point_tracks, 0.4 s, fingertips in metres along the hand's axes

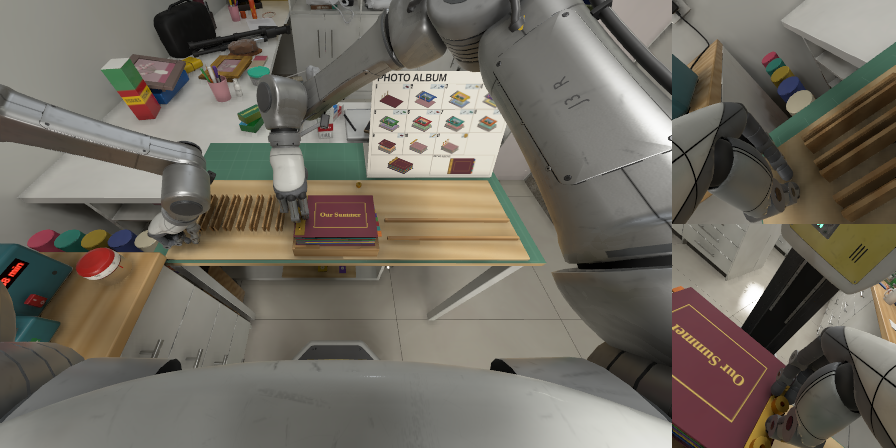R -85 -36 542, -2 57 82, 9 82 -57, 20, tips 16 32 134, 26 69 136, 7 69 136, -11 43 71. L -385 43 594, 0 57 82, 100 0 0, 0, tips 17 -41 133, 18 -62 134, 7 -47 79, -11 -44 69. Base. Head 0 55. Camera 537, 0 -57 -82
0: (293.2, 170.0, 0.444)
1: (300.0, 201.6, 0.554)
2: (300.1, 214.6, 0.531)
3 thumb: (0.016, 0.032, 0.134)
4 index: (0.026, 0.069, 0.136)
5 middle: (0.007, 0.069, 0.136)
6 ring: (-0.011, 0.043, 0.071)
10: (160.9, 211.7, 0.496)
11: (193.6, 239.3, 0.594)
12: (186.0, 239.3, 0.594)
13 thumb: (0.017, -0.041, 0.133)
14 index: (0.018, -0.062, 0.134)
15 middle: (0.007, -0.047, 0.079)
16 ring: (-0.011, -0.044, 0.069)
base: (0.000, 0.000, 0.000)
head: (0.000, 0.959)

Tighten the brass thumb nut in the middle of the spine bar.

0: (291.1, 170.3, 0.443)
1: (298.2, 201.9, 0.553)
2: (300.4, 214.8, 0.530)
3 thumb: (0.015, 0.032, 0.135)
10: (162.3, 213.1, 0.500)
11: (195.0, 240.4, 0.598)
12: (186.4, 240.4, 0.598)
13 thumb: (0.017, -0.037, 0.134)
14 index: (0.017, -0.066, 0.135)
head: (-0.001, 0.958)
